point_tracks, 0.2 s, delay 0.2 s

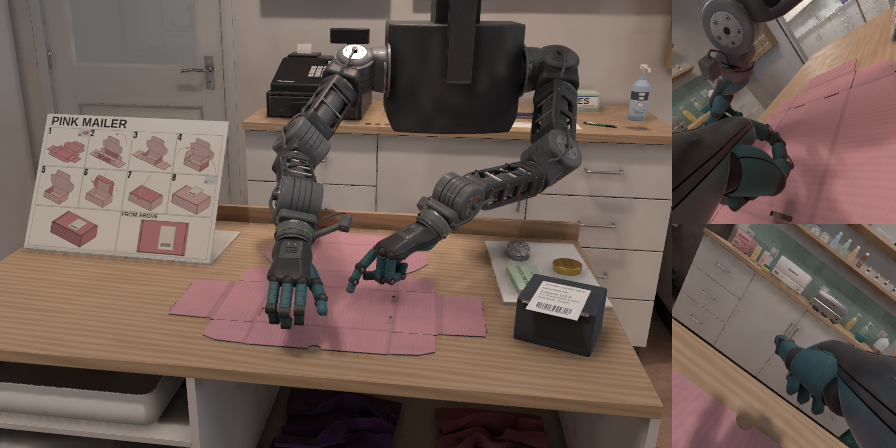R -61 162 1047, -3 100 7, -8 7 -99, 0, tips 59 98 79, 23 67 97, 5 69 102, -13 64 98. L 85 123 1221, -23 95 20, 81 8 58, 0, tips 32 -78 95, 28 -110 121, 5 -40 64, -10 -37 59. Base. Camera 547, 0 -94 -34
0: (297.2, 250.4, 1.039)
1: (296.4, 325.9, 1.057)
2: (294.6, 328.8, 1.037)
3: (0.059, 0.098, 0.079)
4: (0.023, 0.067, 0.097)
5: (0.005, 0.069, 0.102)
6: (-0.013, 0.064, 0.098)
10: (398.5, 228.0, 1.197)
11: (386.0, 291.1, 1.227)
12: (377.4, 290.9, 1.215)
13: (0.032, -0.078, 0.095)
14: (0.028, -0.110, 0.121)
15: (0.005, -0.040, 0.064)
16: (-0.010, -0.037, 0.059)
base: (0.000, 0.000, 0.000)

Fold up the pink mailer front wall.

0: (297.1, 260.7, 1.045)
1: (295.9, 335.7, 1.062)
2: (294.1, 338.7, 1.042)
3: (0.064, 0.095, 0.080)
4: (0.023, 0.068, 0.098)
5: (0.005, 0.070, 0.103)
10: (398.6, 228.2, 1.198)
11: (386.1, 291.3, 1.228)
12: (377.5, 291.0, 1.216)
16: (-0.010, -0.037, 0.060)
